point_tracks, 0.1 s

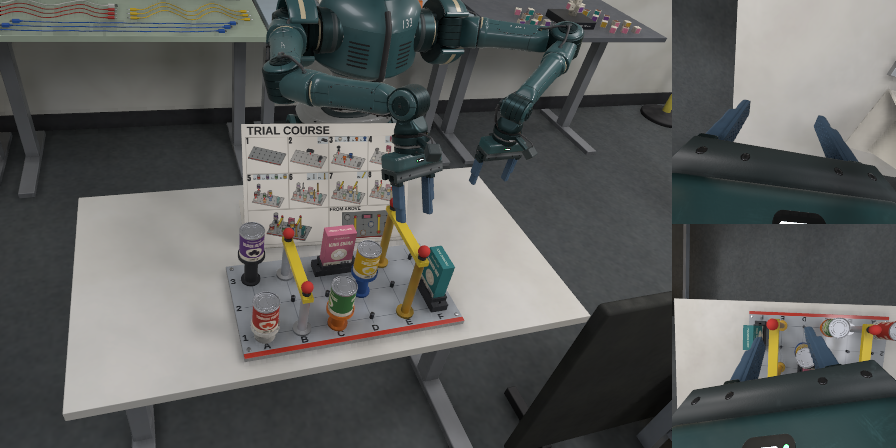R 152 -24 1043, 10 93 35, -84 26 -47, 56. L 412 -125 1445, -13 75 65, -94 12 -31, 90. Base. Camera 934, 12 -75 -65
0: (410.4, 149.9, 1.001)
1: (428.4, 205.8, 1.061)
2: (398.0, 215.7, 1.025)
10: (503.2, 138.5, 1.367)
11: (470.7, 178.4, 1.428)
12: (505.8, 174.7, 1.462)
base: (0.000, 0.000, 0.000)

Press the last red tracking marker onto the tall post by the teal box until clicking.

0: (398.4, 130.0, 0.983)
1: (424.2, 185.6, 1.051)
2: (378.8, 199.6, 1.000)
10: (503.2, 138.7, 1.367)
11: (470.7, 178.5, 1.428)
12: (505.8, 174.8, 1.462)
